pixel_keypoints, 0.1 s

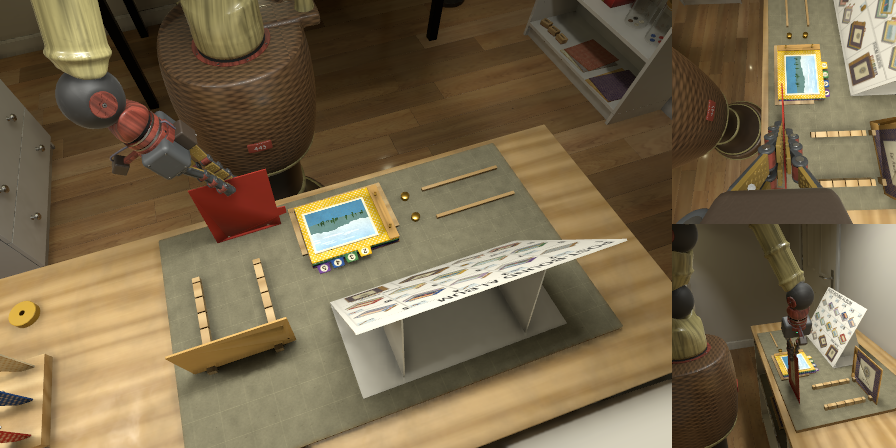R -209 -73 801, 44 35 83, 32 80 -51, 1. Base. Camera 831, -4 -52 -85

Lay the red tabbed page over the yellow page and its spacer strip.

R342393494387435493389443497 B500500500
